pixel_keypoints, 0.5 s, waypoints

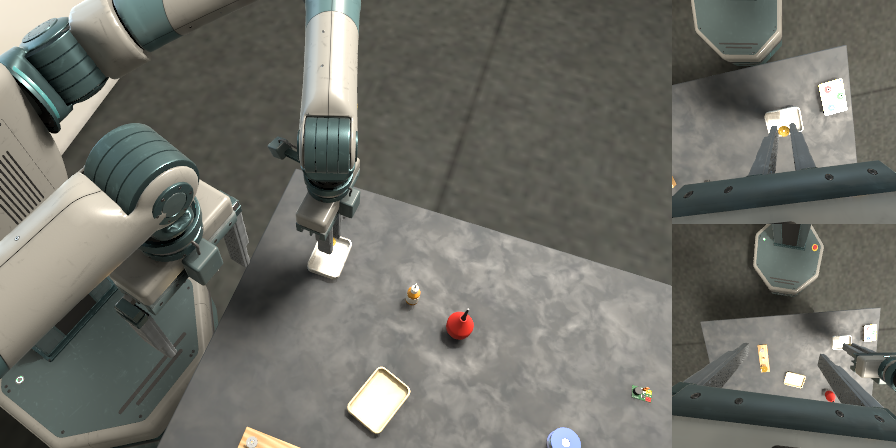R -159 91 705, 0 50 87, 55 -72 42, 128. L -11 26 992, 0 50 87, 41 -79 45, 21. Camera 946, 0 -50 -87

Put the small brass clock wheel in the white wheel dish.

R345544500326686500405543500 L492487542497527536488551539
